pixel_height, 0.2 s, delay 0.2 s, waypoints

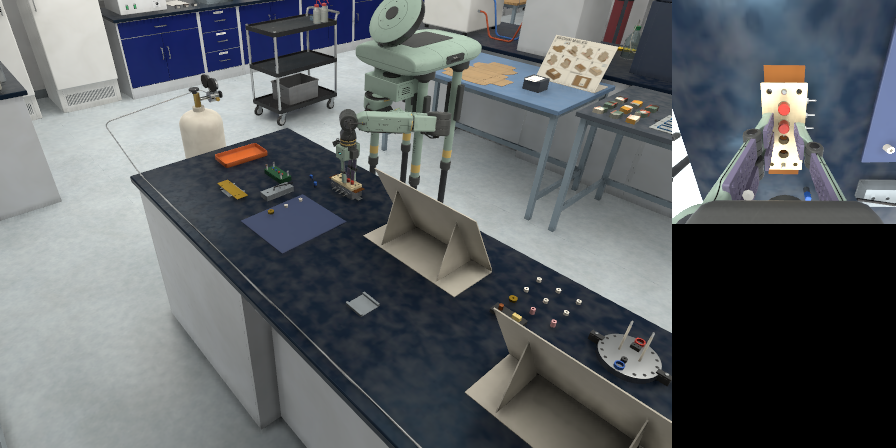R 46 954 1746, 0 100 0, -77 0 -64, 26. Base. Camera 1027, 0 56 83, 100 0 0

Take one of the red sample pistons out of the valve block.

R347176074499499500474 B500500500
